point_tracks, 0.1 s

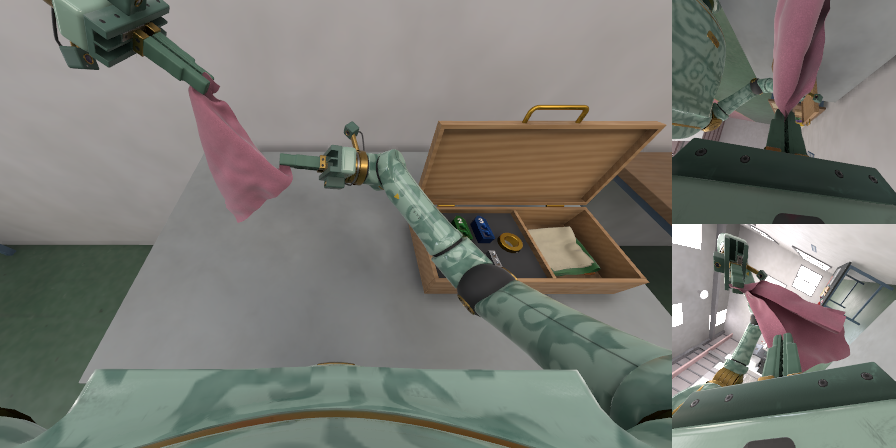R -94 -119 421, -97 -3 -26, -26 -5 97, 2. L -189 -201 314, 75 48 44, 18 -80 57, 2. Base. Head 0 54. Camera 591, 0 -58 -81
0: (345.9, 166.0, 0.453)
1: (285.4, 158.3, 0.411)
2: (284.9, 160.9, 0.432)
10: (94.7, 0.0, 0.261)
11: (204.0, 75.9, 0.320)
12: (195.7, 82.8, 0.308)
base: (0.000, 0.000, 0.000)
head: (0.001, 0.949)

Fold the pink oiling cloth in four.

0: (352.3, 160.5, 0.451)
1: (291.8, 158.4, 0.417)
2: (291.6, 159.8, 0.436)
10: (102.3, 13.2, 0.272)
11: (206.8, 83.5, 0.331)
12: (200.0, 89.8, 0.320)
head: (0.000, 0.950)
